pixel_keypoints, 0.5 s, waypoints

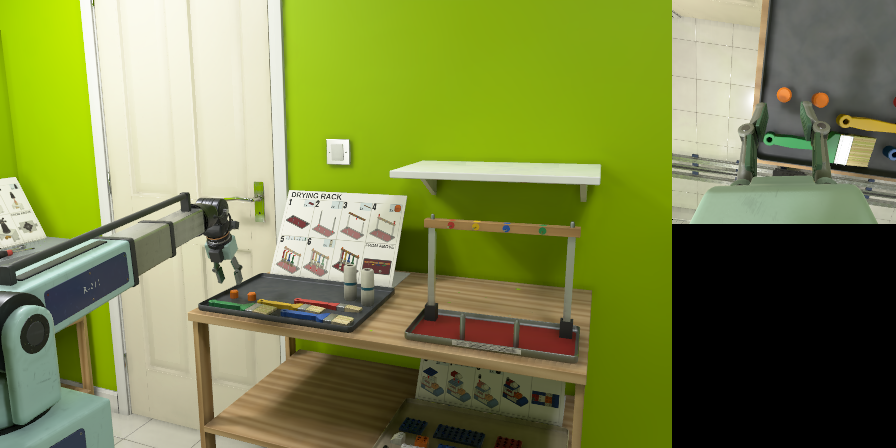R -302 153 1660, 11 82 56, 97 4 -24, 42. Base. Camera 1337, -2 -98 -19

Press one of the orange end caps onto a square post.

R386541511387589511406591511 B500500500
